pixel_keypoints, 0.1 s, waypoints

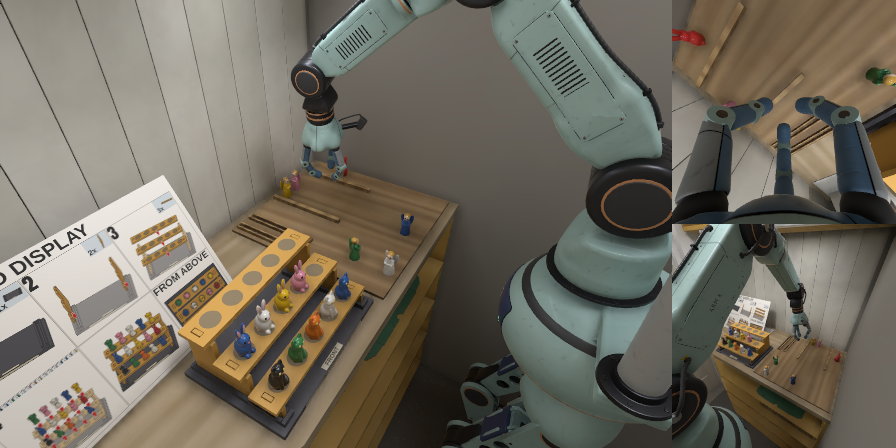R -20 -130 938, 9 65 76, -29 74 -60, 31, tips 0 -23 147, 20 12 147, -20 11 147. Base. Camera 643, 0 -78 -62

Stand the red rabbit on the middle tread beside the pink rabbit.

R488346568497389567491412569i500500500m500500500 B500500500
